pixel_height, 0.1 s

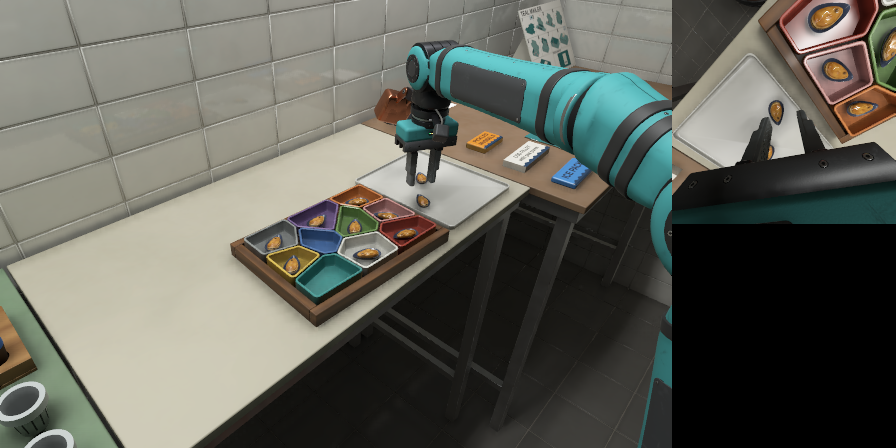R 176 461 840, 0 100 -1, -95 0 -31, 36. Camera 539, 0 57 82, 100 0 0

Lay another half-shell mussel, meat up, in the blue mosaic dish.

R424181061501520499500
